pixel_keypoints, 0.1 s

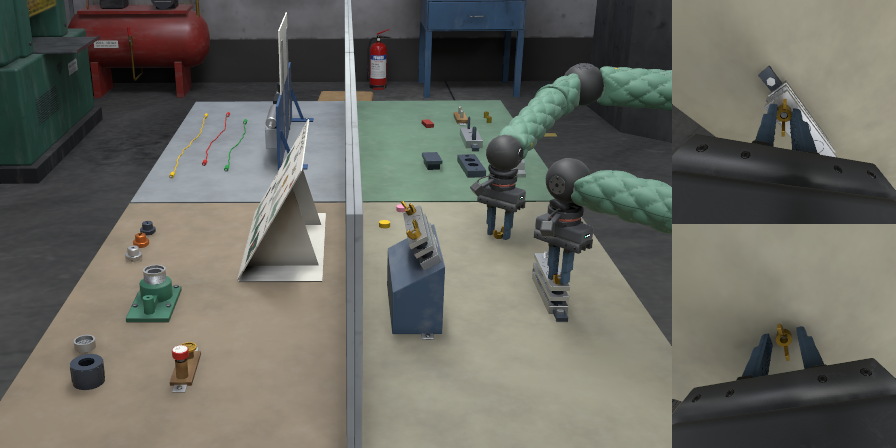R 410 20 2164, 0 93 37, -73 -25 64, 36. L 462 107 1780, 1 93 37, -64 -28 72, 20. Camera 1730, -1 -93 -38

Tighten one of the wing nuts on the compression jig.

R664444500 L726495500715570500725580501
